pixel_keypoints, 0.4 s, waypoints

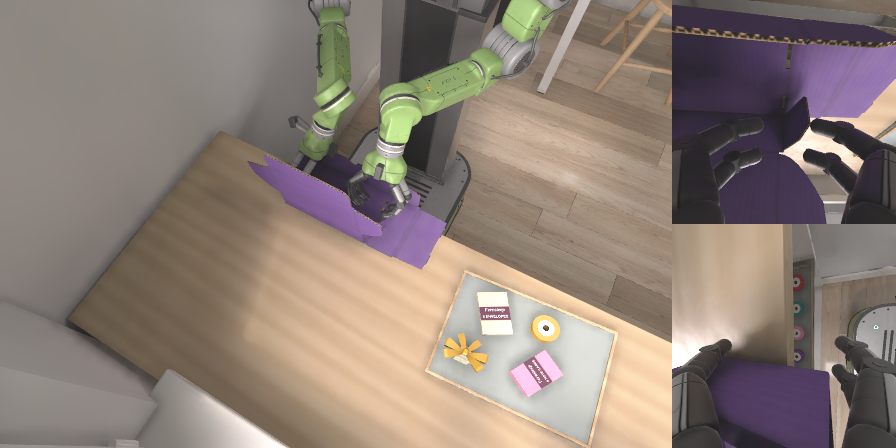R -79 -133 1247, -30 59 74, 49 -57 66, 115, tips 18 -66 146, 18 65 147, -18 66 147, -18 -68 146. L 88 -36 1095, -16 79 60, 89 38 -26, 46, tips 18 34 133, 18 -29 132, -18 -31 132, -18 29 132. Base. Camera 1055, -6 -43 -90

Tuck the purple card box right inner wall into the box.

R482375501454445500483403503t501501501i500500500m500500500r500503501 L548392486548473484521439506t500510513i500485514m500487515r500514514 B500500500
